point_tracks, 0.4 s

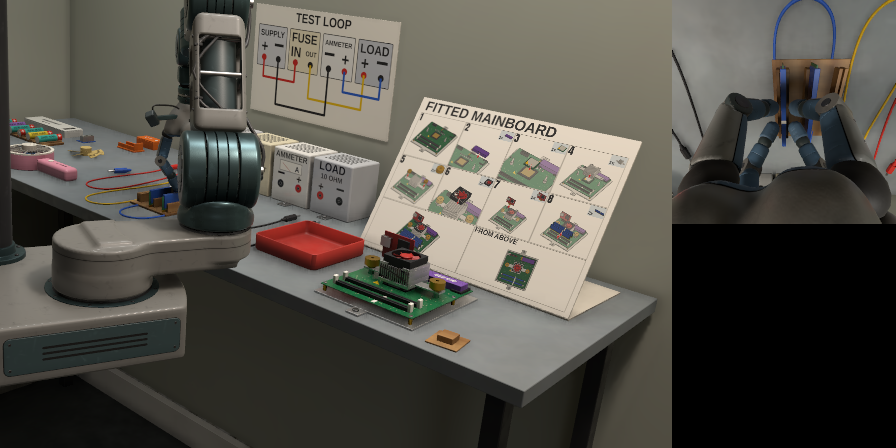R -286 -80 1599, -10 95 29, -8 -30 95, 26, tips 0 -23 158, 22 0 158, 0 22 158, -23 0 158. Base. Camera 469, 9 -95 -29
0: (191.4, 121.4, 1.564)
1: (187.6, 185.1, 1.577)
2: (189.6, 179.2, 1.621)
3: (0.000, -0.023, 0.158)
4: (0.022, 0.000, 0.158)
5: (0.000, 0.022, 0.158)
6: (-0.023, 0.000, 0.158)
base: (0.000, 0.000, 0.000)

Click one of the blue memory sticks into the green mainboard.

0: (191.7, 125.7, 1.566)
1: (187.7, 189.3, 1.579)
2: (189.8, 183.2, 1.623)
3: (0.000, -0.023, 0.157)
4: (0.022, 0.000, 0.157)
6: (-0.023, 0.000, 0.157)
base: (0.000, 0.000, 0.001)
